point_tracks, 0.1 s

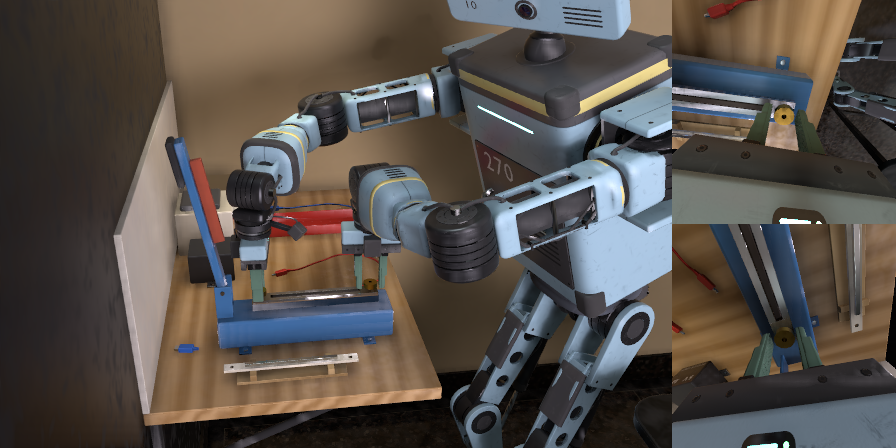R -149 126 1370, 2 90 44, 3 43 -90, 33. L 67 112 1392, 1 90 44, 100 -2 3, 33. Base. Camera 811, -1 -90 -44
0: (253.4, 232.7, 1.318)
1: (258.5, 281.5, 1.394)
2: (256.7, 295.7, 1.346)
10: (370.0, 224.9, 1.339)
11: (382.7, 279.7, 1.392)
12: (355.7, 280.4, 1.391)
base: (0.000, 0.000, 0.000)

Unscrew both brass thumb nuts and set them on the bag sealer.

0: (253.9, 232.8, 1.317)
1: (265.2, 282.2, 1.391)
2: (250.7, 295.1, 1.348)
10: (369.9, 225.0, 1.339)
11: (381.7, 283.0, 1.381)
12: (356.8, 277.1, 1.402)
